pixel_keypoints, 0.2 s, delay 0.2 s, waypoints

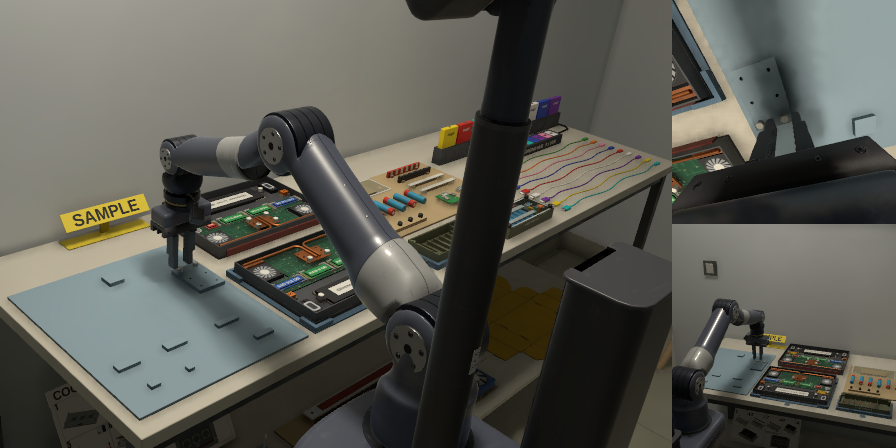R -309 70 1530, -11 89 44, -69 25 -68, 24. Base. Camera 809, 10 -89 -44

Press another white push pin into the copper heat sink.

R345476502354552502336562502 B500500500
